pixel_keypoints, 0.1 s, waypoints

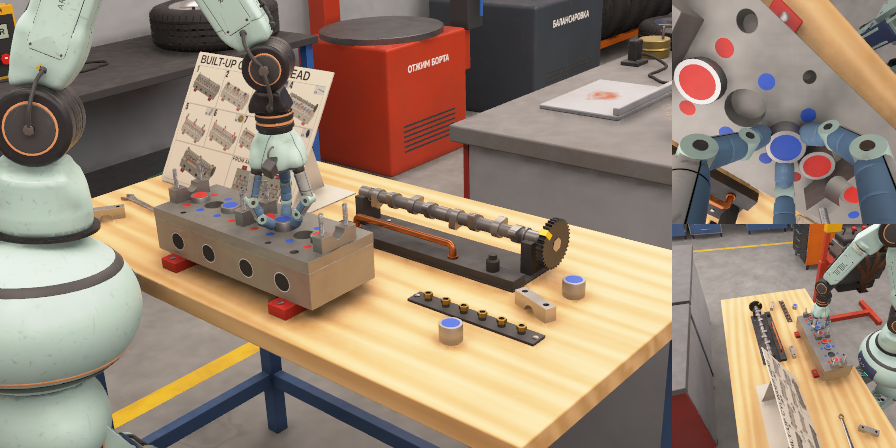R -83 -10 1453, 7 92 38, -82 -16 54, 28, tips 0 -20 146, 20 12 146, -19 12 146. Base. Camera 655, -6 -92 -38

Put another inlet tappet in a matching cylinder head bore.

R440383499456491502439486497t500518491i476486486m524486485 B500500500
